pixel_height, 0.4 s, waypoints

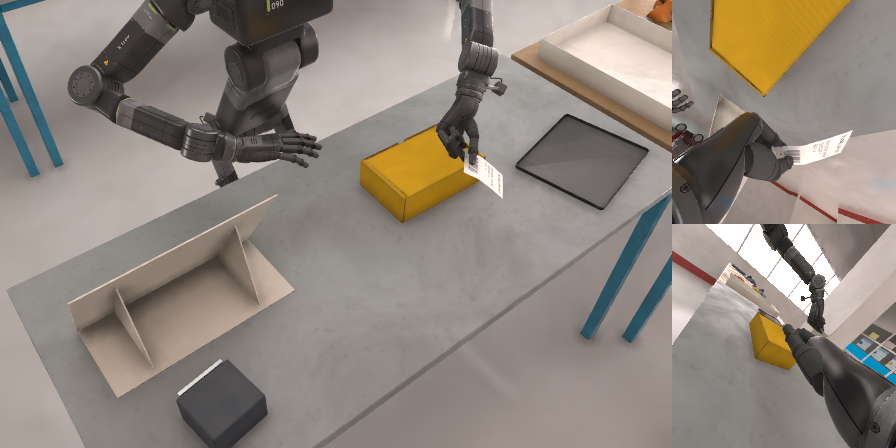R -110 996 1118, 48 87 11, 85 -50 20, 22, tips 56 103 75, 26 139 102, 4 142 112, -17 129 111, -40 102 101. L 297 904 1034, 19 31 -93, 66 -74 -11, 0, tips 15 -39 124, 17 -49 125, 6 -45 63, -10 -43 56, -22 -42 51. Base. Camera 1117, 1 73 68, 100 -1 0

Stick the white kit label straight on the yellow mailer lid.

R289166121500500502507t500501499i500505495m500511490r500513489l500521484 L464157211500506500500t504484493i503514494m500500500r500500500l501500500 B500500500
